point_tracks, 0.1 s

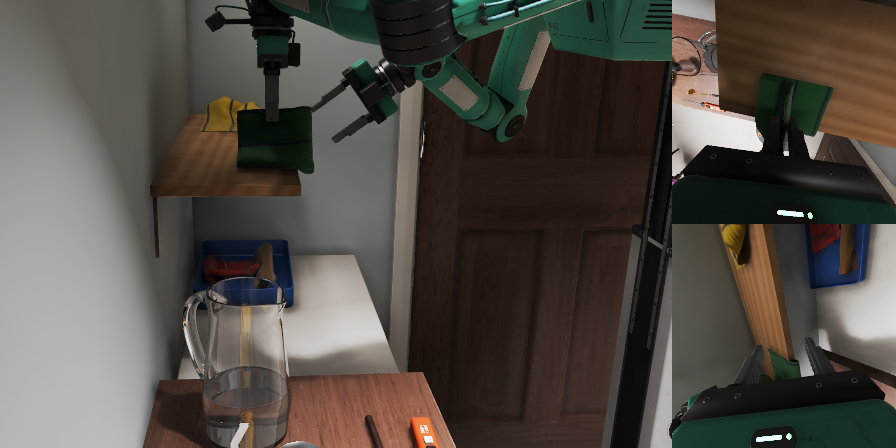R -16 -189 1362, -82 57 9, 57 76 30, 60. L -105 -180 1204, -2 98 19, -11 -19 97, 12. Base. Camera 618, 2 -96 -30
0: (379.8, 82.5, 1.351)
1: (314.0, 103.2, 1.350)
2: (338.8, 138.1, 1.374)
10: (271.0, 37.2, 1.181)
11: (270.5, 112.4, 1.220)
12: (271.1, 113.3, 1.188)
base: (0.000, 0.000, 0.000)

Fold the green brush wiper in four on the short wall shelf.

0: (383.1, 87.1, 1.341)
1: (316.5, 106.8, 1.339)
2: (340.9, 142.3, 1.363)
10: (271.2, 40.3, 1.190)
11: (270.9, 114.9, 1.225)
12: (271.4, 115.6, 1.197)
